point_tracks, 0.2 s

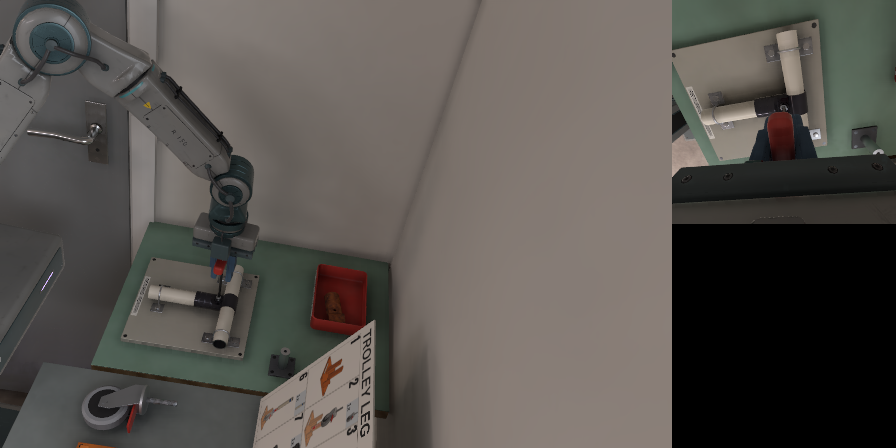R -217 93 1271, -19 74 65, 97 24 1, 17. Base. Camera 1041, 19 -74 -65
0: (226.3, 225.1, 1.194)
1: (211.7, 269.2, 1.271)
2: (230.6, 273.8, 1.271)
base: (0.000, 0.000, 0.000)

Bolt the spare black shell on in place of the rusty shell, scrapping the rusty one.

0: (225.2, 225.2, 1.193)
1: (214.8, 272.1, 1.267)
2: (225.3, 270.7, 1.275)
